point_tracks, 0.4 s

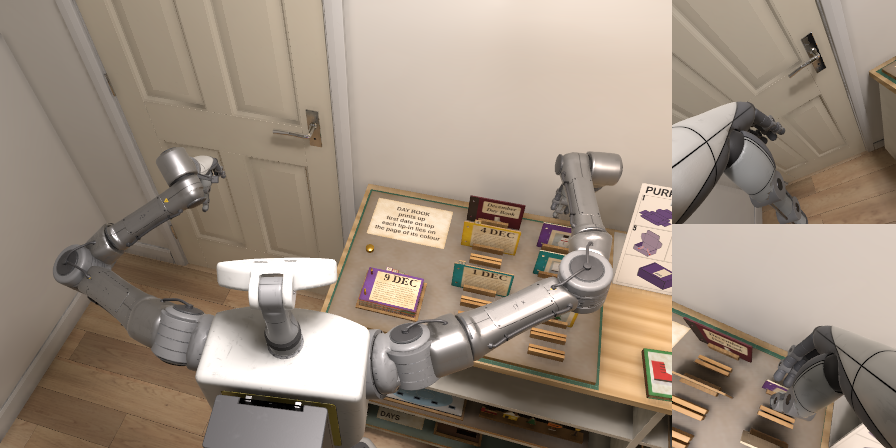R 598 -38 1669, -26 76 60, 34 -51 79, 16, tips 16 34 135, 25 67 135, 7 67 135, -11 68 131. L -333 -91 1685, 6 63 78, -15 78 -61, 104, tips 9 10 133, 25 -112 135, 7 -113 135, -11 -113 131. Base. Camera 1523, -6 -63 -78
0: (578.5, 173.1, 1.597)
1: (555.9, 212.2, 1.655)
2: (556.7, 205.5, 1.684)
3: (0.016, 0.034, 0.135)
4: (0.025, 0.067, 0.135)
5: (0.007, 0.067, 0.135)
6: (-0.011, 0.068, 0.131)
10: (202.8, 158.3, 1.592)
11: (206.6, 206.7, 1.647)
12: (218.9, 173.0, 1.723)
13: (0.009, 0.010, 0.133)
14: (0.025, -0.112, 0.135)
15: (0.007, -0.113, 0.135)
16: (-0.011, -0.113, 0.131)
base: (0.000, 0.000, 0.000)

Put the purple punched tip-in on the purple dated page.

0: (607.4, 189.5, 1.594)
1: (582.5, 222.1, 1.676)
2: (583.3, 212.6, 1.699)
5: (0.007, 0.068, 0.135)
6: (-0.011, 0.067, 0.131)
10: (202.8, 158.2, 1.592)
11: (206.6, 206.6, 1.647)
12: (218.9, 173.0, 1.723)
